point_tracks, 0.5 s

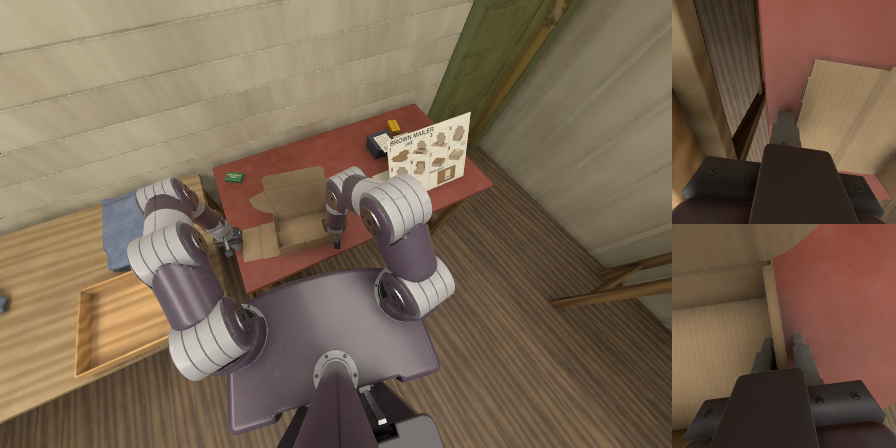R -8 -11 995, -3 -5 100, 96 -29 1, 26. L -417 96 955, 0 46 89, 97 -22 11, 0. Base. Camera 904, 0 -46 -89
0: (333.8, 221.8, 0.875)
1: (328.3, 221.9, 0.995)
2: (338.1, 219.0, 0.996)
10: (224.7, 233.6, 0.848)
11: (239.5, 245.0, 0.956)
12: (234.7, 246.1, 0.953)
base: (0.000, 0.000, 0.000)

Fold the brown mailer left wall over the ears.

0: (333.7, 224.4, 0.883)
1: (328.4, 223.3, 1.002)
2: (338.3, 220.4, 1.002)
10: (226.5, 232.7, 0.852)
11: (241.1, 244.2, 0.959)
12: (236.3, 245.2, 0.957)
